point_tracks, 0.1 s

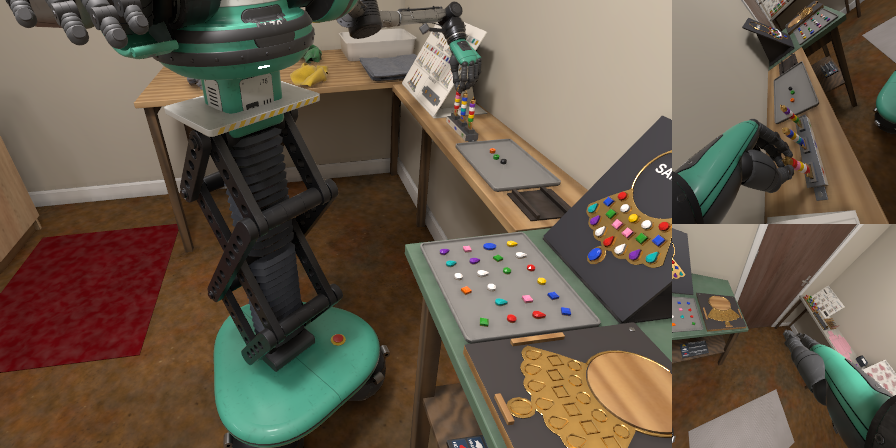R -222 -162 394, 4 83 55, 70 37 -61, 30, tips 55 104 74, 27 143 97, 5 153 102, -18 145 97, -40 123 85. L 388 -429 1378, 5 84 55, -38 -49 79, 4, tips 14 -37 124, 22 -60 126, 4 -53 124, -13 -51 122, -27 -53 109. Base. Camera 1334, -4 -84 -55
0: (30.2, -128.6, 0.327)
1: (78.0, 39.0, 0.409)
2: (97.5, 45.4, 0.378)
3: (0.055, 0.104, 0.074)
4: (0.027, 0.143, 0.097)
5: (0.005, 0.153, 0.102)
6: (-0.018, 0.145, 0.097)
7: (-0.040, 0.123, 0.085)
10: (462.6, 46.0, 1.313)
11: (456.3, 85.4, 1.388)
12: (460.9, 87.3, 1.369)
13: (0.014, -0.037, 0.124)
14: (0.022, -0.060, 0.126)
15: (0.004, -0.053, 0.124)
16: (-0.013, -0.051, 0.122)
17: (-0.027, -0.053, 0.109)
base: (0.000, 0.000, 0.000)

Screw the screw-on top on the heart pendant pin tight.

0: (29.5, -128.5, 0.327)
1: (77.5, 39.0, 0.409)
2: (96.8, 45.5, 0.378)
5: (0.005, 0.153, 0.101)
6: (-0.018, 0.144, 0.098)
10: (462.7, 46.0, 1.313)
11: (456.1, 85.3, 1.389)
12: (460.9, 87.4, 1.369)
13: (0.014, -0.036, 0.124)
14: (0.022, -0.061, 0.126)
16: (-0.013, -0.053, 0.122)
17: (-0.027, -0.055, 0.109)
